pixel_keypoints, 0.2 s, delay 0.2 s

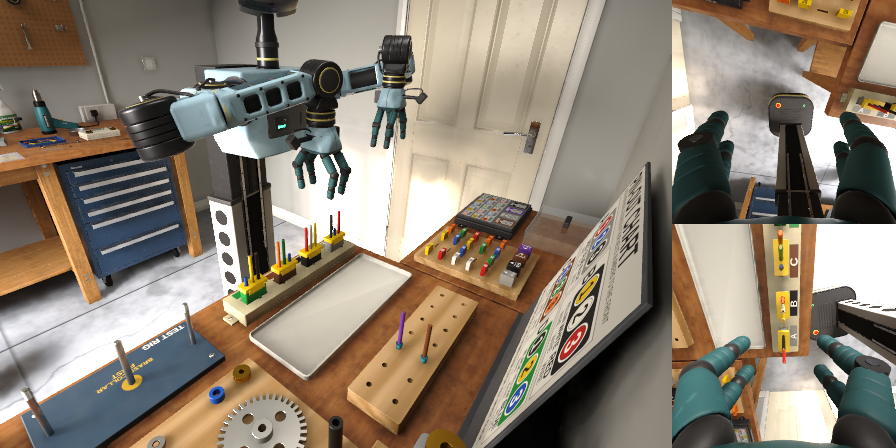R -33 -85 763, -2 88 48, -76 -32 57, 69, tips 18 -43 131, 19 42 131, -19 42 131, -19 -42 131. L 148 -240 960, -2 89 46, -48 39 -78, 112, tips 19 66 131, 19 -66 131, -19 -66 131, -19 66 131. Base. Camera 482, 2 -89 -46

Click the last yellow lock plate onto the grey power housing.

done
